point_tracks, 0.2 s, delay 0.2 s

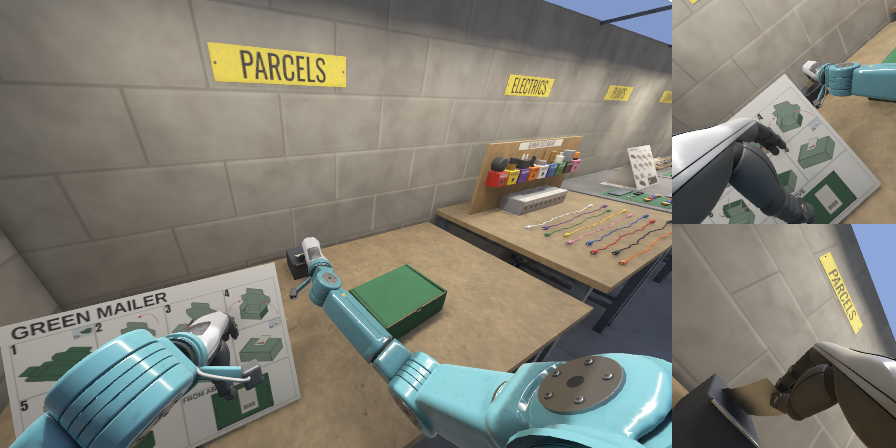R -87 89 763, -10 13 99, -24 -97 10, 0, tips 15 39 124, 21 49 125, 4 52 124. L -180 231 380, 5 81 59, 34 54 -77, 83, tips 15 2 124, 21 -96 125, 4 -96 125. Base. Head -39 27. Camera 563, 0 -89 -45
0: (309.0, 248.5, 0.645)
1: (310.3, 252.0, 0.762)
2: (308.9, 246.3, 0.764)
3: (0.015, 0.039, 0.124)
4: (0.021, 0.049, 0.125)
5: (0.004, 0.052, 0.124)
10: (200.5, 320.0, 0.309)
11: (228.5, 393.0, 0.341)
12: (229.7, 331.3, 0.420)
13: (0.015, 0.002, 0.124)
14: (0.021, -0.096, 0.125)
15: (0.004, -0.096, 0.125)
base: (0.000, 0.000, 0.000)
head: (-0.679, 0.464)

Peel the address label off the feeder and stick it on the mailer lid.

0: (309.3, 235.1, 0.611)
1: (310.5, 241.0, 0.728)
2: (309.1, 234.9, 0.730)
3: (0.016, 0.046, 0.121)
4: (0.021, 0.044, 0.123)
5: (0.004, 0.051, 0.124)
10: (200.6, 320.0, 0.310)
11: (228.6, 392.9, 0.341)
12: (229.8, 331.3, 0.420)
head: (-0.677, 0.464)
